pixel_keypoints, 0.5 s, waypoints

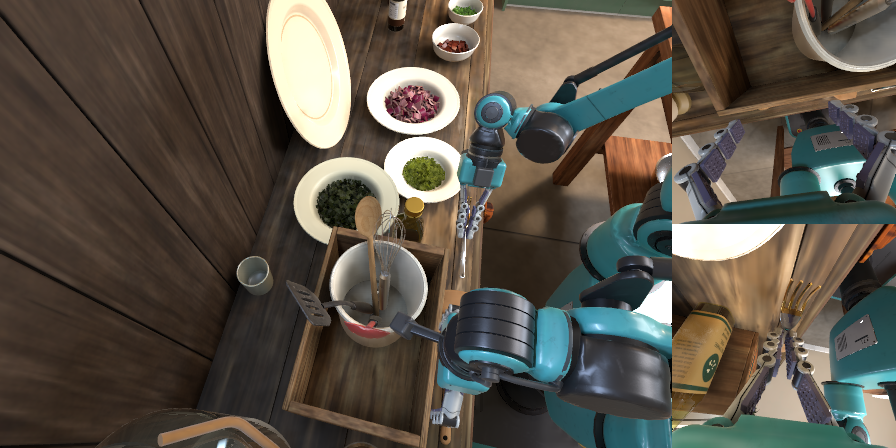R 285 12 854, -7 89 44, 98 15 -13, 6. L 162 222 593, 5 48 88, 21 -86 46, 116. Camera 832, -4 -47 -88

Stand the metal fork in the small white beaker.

R646417465627497466637500467 L623695500608650500600788500
